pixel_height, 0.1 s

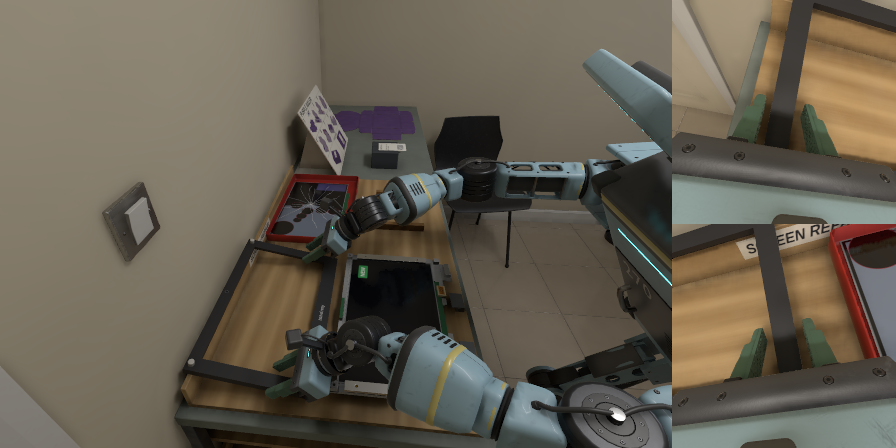R -82 605 725, -76 65 8, 11 0 99, 44. L -120 605 362, -76 65 7, 10 1 99, 43. Base. Camera 656, -1 57 82, 100 2 0

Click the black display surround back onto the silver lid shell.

R308252051500500500466 L276378051500500500467
